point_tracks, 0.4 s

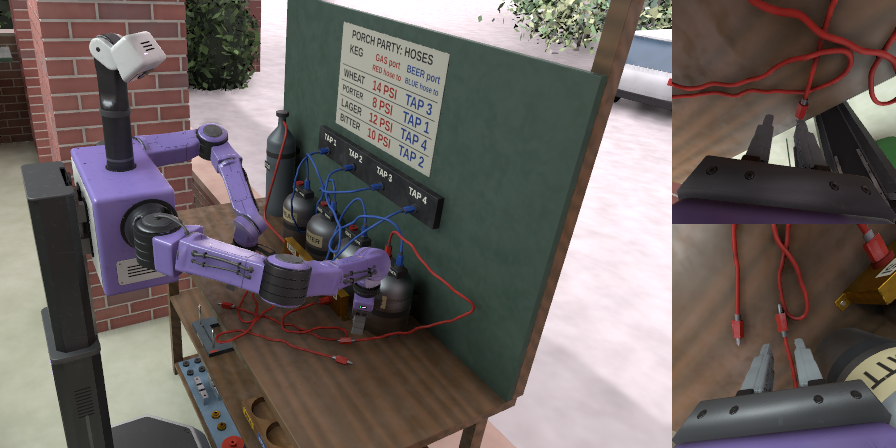R 58 268 1482, -13 82 56, 11 -55 83, 31. L -294 169 1617, -29 80 53, -32 44 -84, 31. Base. Camera 984, 8 -89 -45
0: (364.3, 289.8, 1.415)
1: (356.2, 330.5, 1.461)
2: (357.7, 317.1, 1.503)
10: (242.3, 249.2, 1.553)
11: (229.5, 285.8, 1.595)
12: (237.8, 276.6, 1.638)
base: (0.000, 0.000, 0.000)

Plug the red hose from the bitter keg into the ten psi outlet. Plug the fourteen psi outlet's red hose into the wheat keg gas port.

0: (364.2, 289.8, 1.415)
1: (356.1, 330.5, 1.461)
2: (357.6, 317.1, 1.504)
10: (239.8, 258.6, 1.533)
11: (222.5, 292.8, 1.577)
12: (232.5, 284.2, 1.619)
